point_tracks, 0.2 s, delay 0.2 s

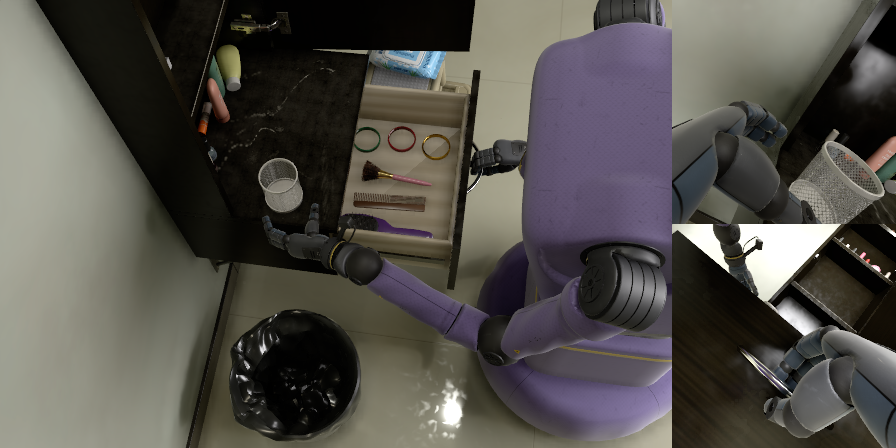R 327 -124 1824, -71 32 63, -71 -27 -65, 15, tips 17 25 105, 26 56 105, 7 56 105. L -90 -14 1628, -28 -66 70, 94 -32 7, 83, tips 17 11 104, 26 -92 107, 7 -92 107. Camera 1755, -8 -42 -91
0: (523.3, 148.8, 1.748)
1: (482.8, 170.9, 1.835)
2: (473.9, 166.2, 1.813)
3: (0.017, 0.025, 0.105)
4: (0.026, 0.056, 0.105)
5: (0.007, 0.056, 0.105)
10: (305.7, 256.5, 1.544)
11: (314.7, 207.8, 1.631)
12: (267.0, 224.1, 1.624)
13: (0.017, 0.011, 0.104)
14: (0.026, -0.092, 0.107)
15: (0.007, -0.092, 0.107)

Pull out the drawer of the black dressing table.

0: (533.9, 141.3, 1.723)
1: (493.7, 164.8, 1.814)
2: (481.9, 158.3, 1.784)
3: (0.016, 0.019, 0.106)
4: (0.026, 0.061, 0.107)
5: (0.007, 0.062, 0.107)
10: (305.5, 256.6, 1.543)
11: (314.6, 207.9, 1.631)
12: (266.9, 224.2, 1.624)
